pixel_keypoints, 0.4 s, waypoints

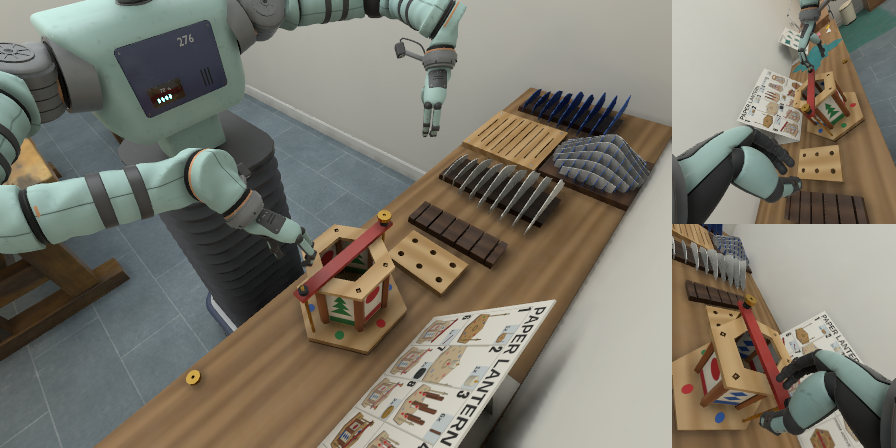R -78 57 591, 8 67 74, 95 18 -26, 39, tips 12 14 105, 20 65 106, 6 66 106. L 194 -204 708, 7 67 74, 9 -74 66, 13, tips 13 -27 104, 18 -52 106, 4 -52 105. Base. Camera 689, -7 -67 -74

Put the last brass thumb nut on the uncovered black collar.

R354555448368610457395623457t500500500i500500500m500500500 L598271499589351497590362503t500501500i500500500m500500500 B500500500
